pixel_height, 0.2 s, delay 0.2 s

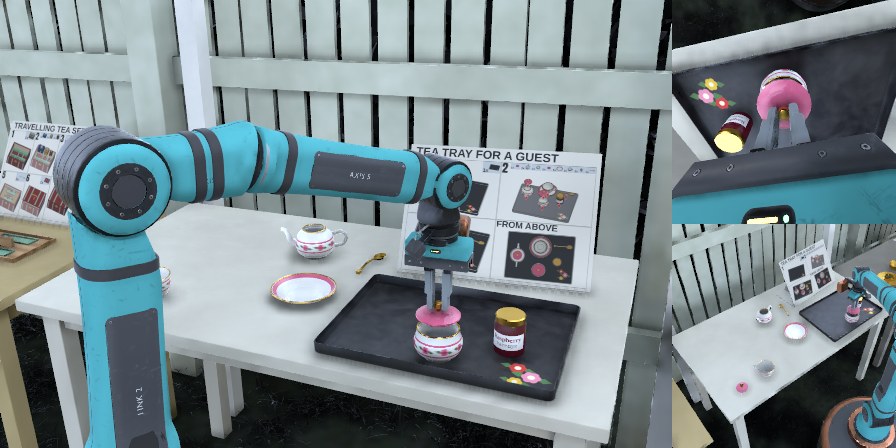R 159 607 1161, 0 100 0, -93 0 37, 15. Camera 720, -1 36 93, 100 4 0

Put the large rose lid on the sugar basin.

R437313088500500500494
